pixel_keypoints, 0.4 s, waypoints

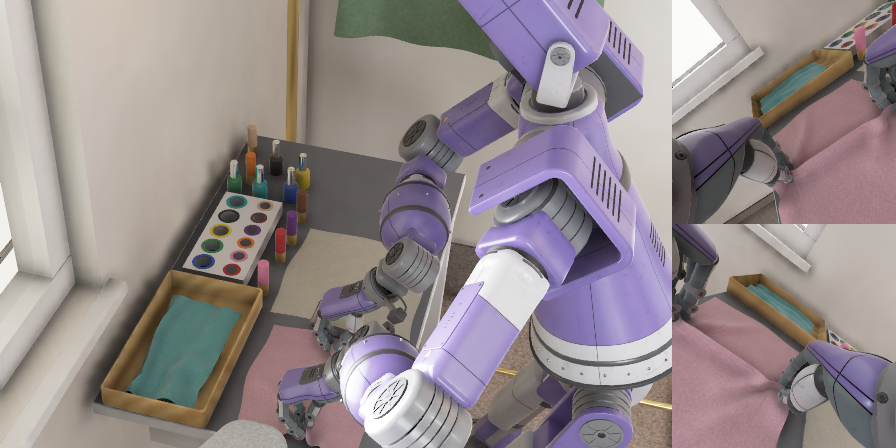R 5 205 1758, -4 78 63, -97 -19 17, 0, tips 16 50 120, 21 64 124, 4 65 124, -13 64 122. L -48 302 1612, -4 77 63, 97 19 -17, 0, tips 14 -41 126, 21 -54 127, 4 -52 127, -13 -47 122. Base. Camera 1281, 4 -78 -63

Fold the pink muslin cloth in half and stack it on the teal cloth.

R505600499508680499496676499t501508497i500495498m500498500r500499500 L469707500474790499462786499t503476491i499515494m501509496r500500500 B500500500
